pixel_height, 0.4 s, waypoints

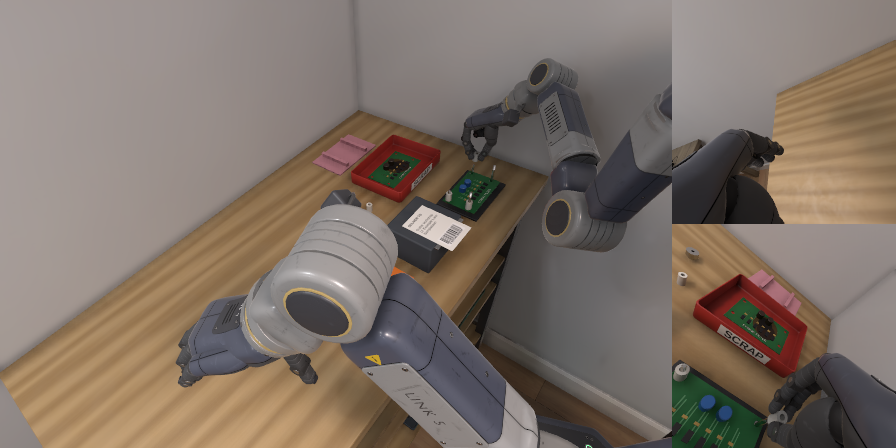R 281 619 818, 0 100 0, -77 0 64, 5, tips 15 35 125, 24 54 125, 6 55 125, -10 42 56, -22 41 51. L -122 420 212, 0 100 0, 96 0 -27, 96, tips 15 12 123, 21 -106 124, 4 -106 125, -13 -107 122, -28 -104 102. Base. Camera 697, -6 71 70, 100 9 0

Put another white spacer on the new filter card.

R474158063500500500495t501509497i499496499m500495498r500500500l501499501 B500500500
